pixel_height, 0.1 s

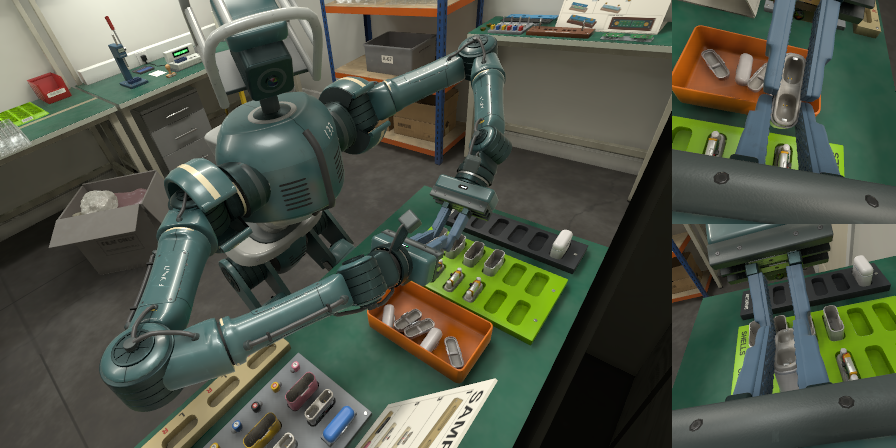R 108 493 520, 64 34 69, 74 -2 -68, 17. L 122 514 535, -57 55 -62, -73 1 68, 21. Base. Camera 643, -10 63 77, 99 15 0

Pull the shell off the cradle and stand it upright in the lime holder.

R434238151500500500483 L439241127500500500479 B500500500
